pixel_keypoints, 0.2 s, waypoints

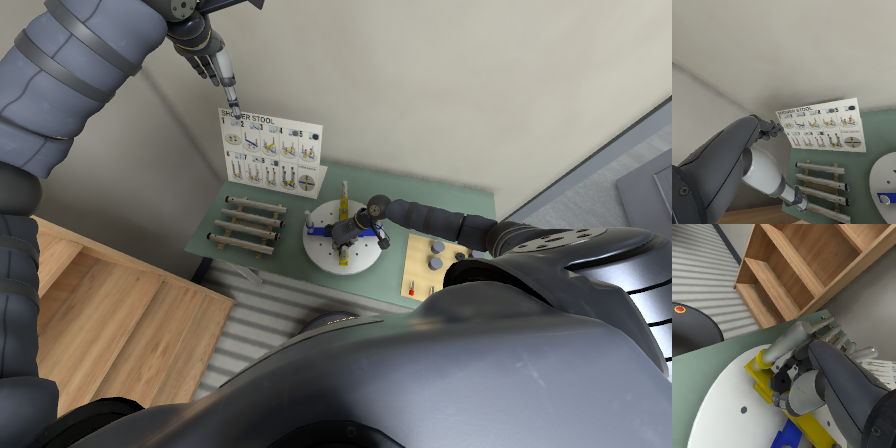R 27 80 789, 0 47 88, -97 22 -12, 16, tips 13 25 125, 18 67 126, 6 45 69, -10 41 62, -22 40 56. L -211 -263 457, 0 47 88, 34 83 -44, 96, tips 15 12 123, 21 -106 124, 4 -106 125, -13 -107 122, -28 -104 102. Base. Head -20 62. Camera 820, 0 -47 -88

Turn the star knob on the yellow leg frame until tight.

R508510498513530499501535498t502496499i497504500m500500499r500500500l500500500 L365194496 B500500500 E501500
